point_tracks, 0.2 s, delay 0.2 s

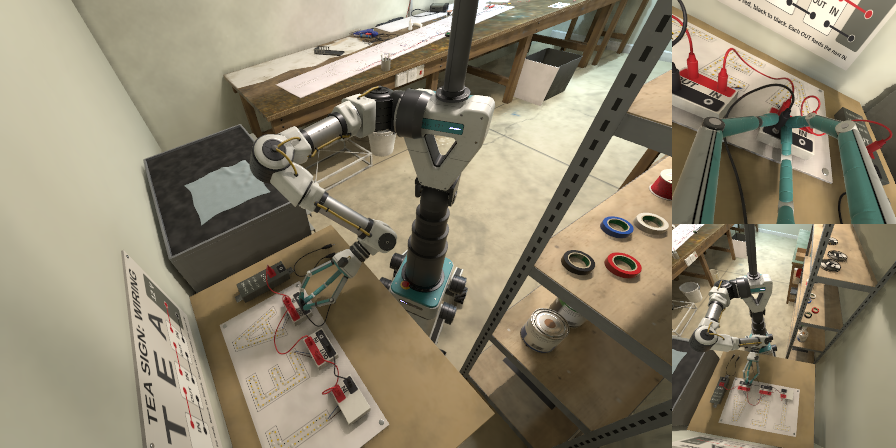R -92 229 887, -73 68 3, -48 -54 69, 6, tips 0 -14 199, 5 5 197, -3 6 197. Base. Camera 835, -11 -69 -72
0: (333.6, 273.8, 0.884)
1: (305.2, 305.1, 0.878)
2: (301.5, 298.6, 0.896)
3: (0.000, -0.014, 0.199)
4: (0.005, 0.005, 0.197)
5: (-0.003, 0.006, 0.197)
base: (0.000, 0.000, 0.000)

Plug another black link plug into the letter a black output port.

0: (333.6, 275.0, 0.889)
1: (305.0, 305.4, 0.886)
2: (302.1, 300.4, 0.900)
3: (0.000, 0.003, 0.193)
4: (-0.005, -0.008, 0.191)
5: (0.008, -0.005, 0.190)
